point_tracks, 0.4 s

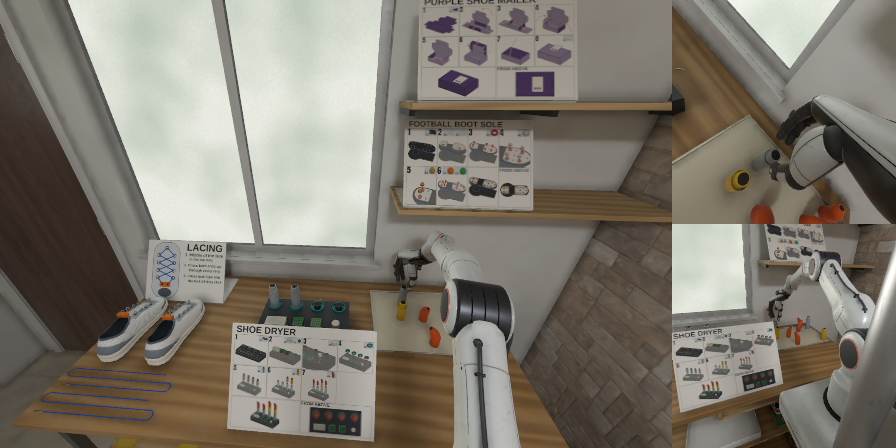R 296 246 1053, 0 89 46, -26 -44 86, 45, tips 21 33 176, 34 99 178, 9 99 178, -14 57 93, -31 55 84. Base. Camera 853, 0 -89 -46
0: (407.5, 257.2, 0.998)
1: (407.6, 285.2, 1.025)
2: (400.1, 275.5, 1.081)
3: (0.021, 0.033, 0.176)
4: (0.034, 0.099, 0.178)
5: (0.009, 0.099, 0.178)
6: (-0.014, 0.057, 0.093)
7: (-0.031, 0.055, 0.084)
base: (0.000, 0.000, 0.000)

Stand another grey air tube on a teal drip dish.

0: (406.4, 265.7, 1.018)
1: (406.5, 293.0, 1.044)
2: (399.1, 282.9, 1.101)
7: (-0.030, 0.055, 0.084)
